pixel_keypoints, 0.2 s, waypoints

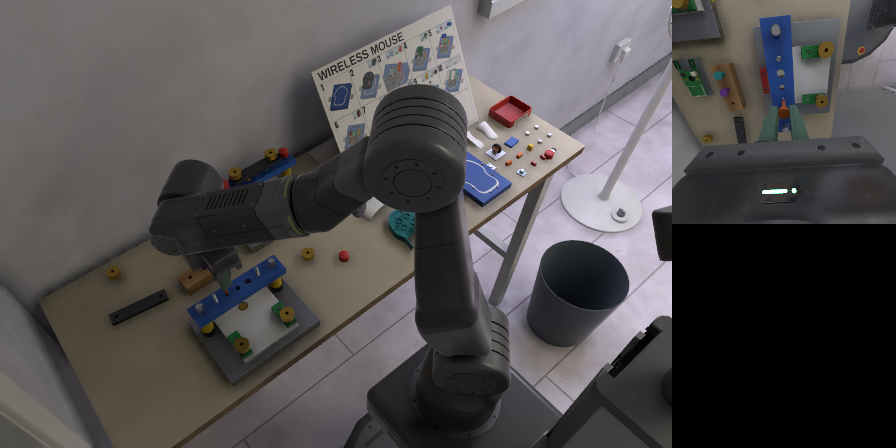R -202 95 955, 3 63 77, 62 59 -51, 15. Base. Camera 945, -2 -63 -77

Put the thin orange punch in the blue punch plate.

R372520504384575500389587508 B500500500
